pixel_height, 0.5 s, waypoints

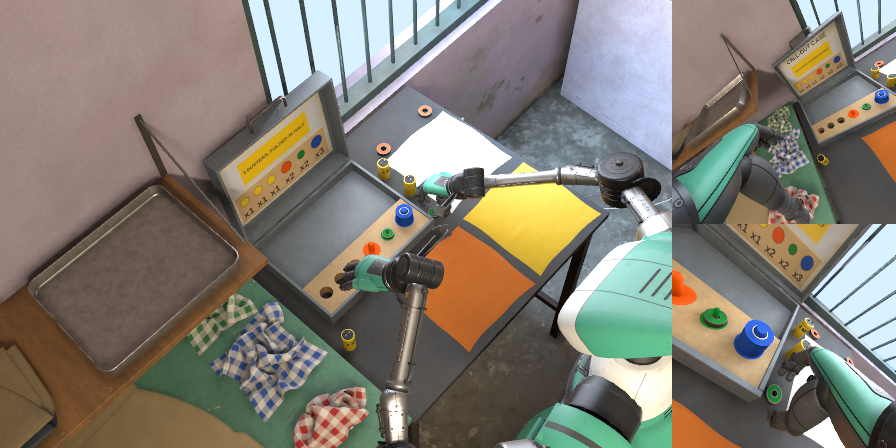R 91 1721 1171, -2 100 2, -70 -2 71, 48, tips 15 15 124, 24 78 126, 6 78 125, -10 40 66, -21 39 59. L -46 1356 737, 0 100 0, 80 0 -59, 96, tips 15 12 123, 21 -106 124, 4 -106 125, -13 -107 122, -28 -104 102. Base. Camera 1751, -8 83 55, 100 10 0

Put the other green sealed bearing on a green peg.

R433210014500500500501t500499500i500500500m500500500r500500500l500500500 L379289395
